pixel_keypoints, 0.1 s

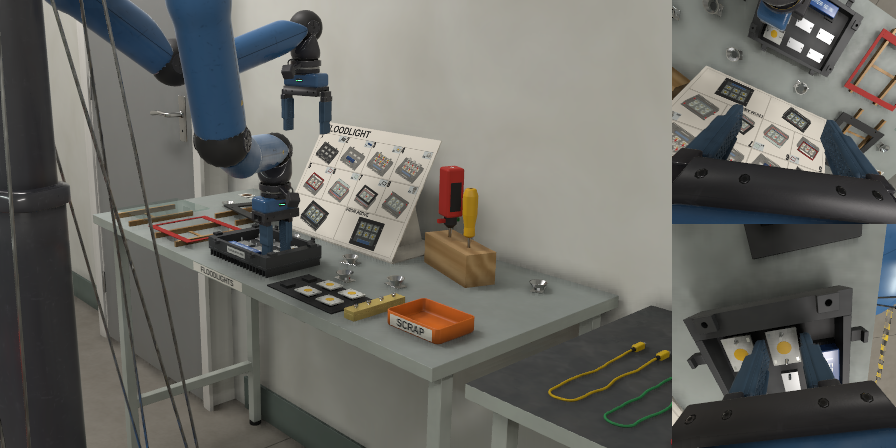R -132 57 1807, 0 97 26, -76 17 -62, 39. L -68 -224 1882, 0 97 26, -82 -15 56, 94. Base. Camera 557, 0 -97 -26

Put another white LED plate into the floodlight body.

R439448497 L469275500 B500500500
